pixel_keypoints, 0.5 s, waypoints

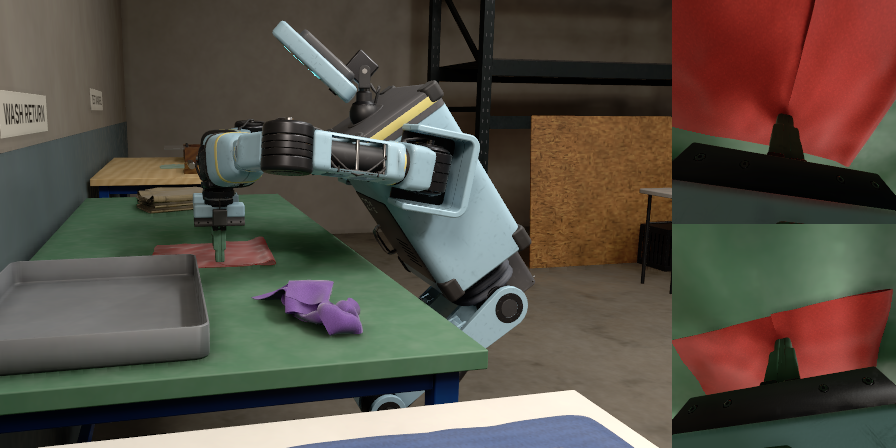R -303 43 1674, -1 99 17, 98 -3 22, 0. L -264 73 1499, -1 99 17, 97 -3 22, 0. Base. Camera 339, 1 -99 -17

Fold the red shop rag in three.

R377442497375512497382512497 L381455496386533497377534497 B500500500
